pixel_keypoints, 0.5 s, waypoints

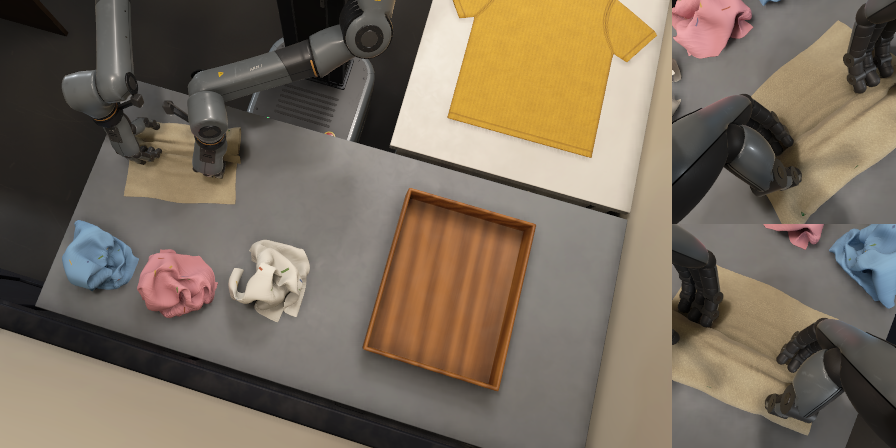R -436 -204 1191, 31 -22 93, -15 95 27, 41, tips 17 18 123, 26 76 125, 6 76 124, -15 77 121. L -299 -171 1191, -3 -28 96, 23 -93 -27, 27, tips 17 -22 124, 25 -66 125, 6 -64 125, -14 -68 122. Base. Camera 1165, 0 -20 -98

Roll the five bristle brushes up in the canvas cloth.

R285366499322336502317405503t500475500i502523500m500525500r498524500 L366394499381356498371424503t500528500i503467500m500461499r497465499 B500500500
